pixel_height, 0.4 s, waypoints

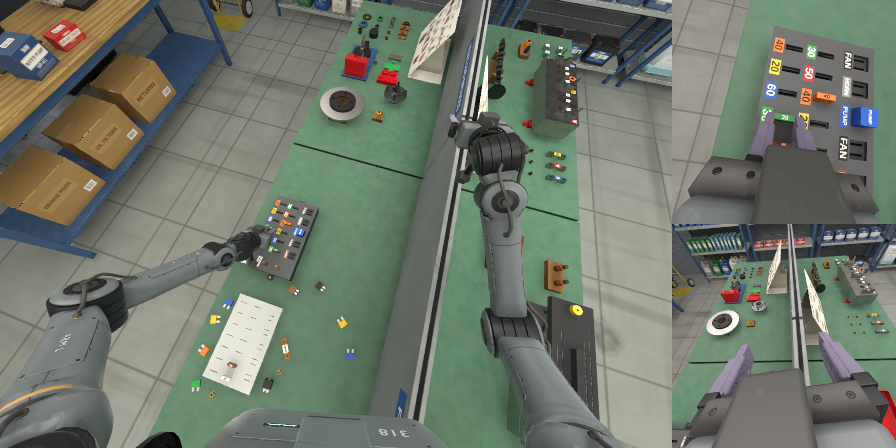R 342 462 450, 23 49 84, 97 -9 -22, 94. L -271 907 325, 20 79 58, 95 -1 -32, 28. Base. Camera 975, 0 93 36, 100 0 0

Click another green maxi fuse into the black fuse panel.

R472123512500500500500 L268230065497500501472 B500500500
